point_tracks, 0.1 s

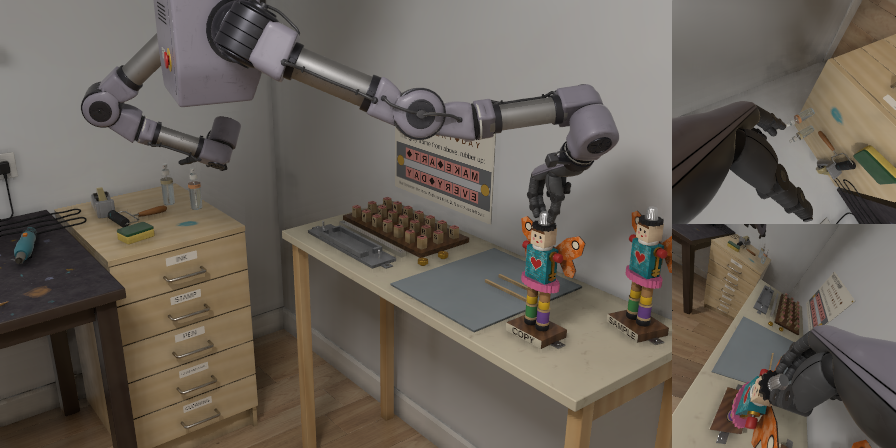R 424 -20 1558, 2 93 36, -35 -33 87, 21, tips 15 28 124, 22 65 125, 5 64 125, -11 40 66, -27 38 60. L -399 -179 2194, -83 29 47, -46 10 -88, 96, tips 15 12 123, 26 -105 124, 5 -106 125, -16 -106 122, -40 -102 103. Base. Camera 1643, -3 -93 -37
0: (549.1, 156.0, 1.514)
1: (550.4, 216.3, 1.540)
2: (538.4, 209.8, 1.576)
3: (0.015, 0.028, 0.124)
4: (0.022, 0.065, 0.125)
5: (0.005, 0.064, 0.125)
6: (-0.011, 0.040, 0.066)
7: (-0.027, 0.038, 0.060)
10: (227.4, 146.0, 2.138)
11: (182.2, 161.0, 2.143)
12: (207.5, 159.7, 2.245)
13: (0.015, 0.012, 0.123)
14: (0.026, -0.105, 0.124)
15: (0.005, -0.106, 0.125)
16: (-0.016, -0.106, 0.122)
17: (-0.040, -0.102, 0.103)
base: (0.000, 0.000, 0.000)

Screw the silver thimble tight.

0: (549.1, 156.0, 1.514)
1: (549.4, 215.9, 1.543)
2: (539.4, 210.2, 1.574)
3: (0.015, 0.032, 0.124)
4: (0.022, 0.062, 0.125)
5: (0.005, 0.061, 0.125)
6: (-0.011, 0.040, 0.065)
10: (227.5, 146.1, 2.138)
11: (182.3, 161.0, 2.143)
12: (207.6, 159.8, 2.245)
